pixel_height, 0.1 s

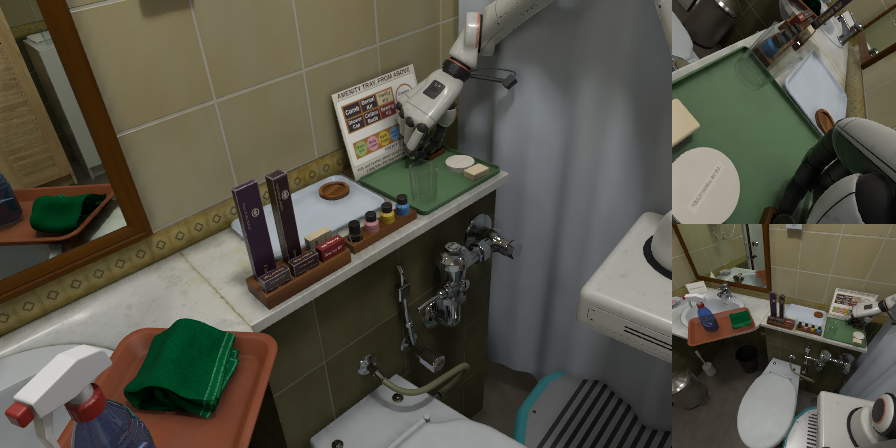R 137 568 1109, -17 96 21, -78 0 -62, 0, tips 24 56 154, 26 77 156, 9 62 91, -14 58 81, -31 59 74. Base. Camera 577, -6 55 83, 99 12 0

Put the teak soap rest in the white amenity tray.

R419149030500500500501t501506497i501493496m500502498r499501499l500501498 B500500500
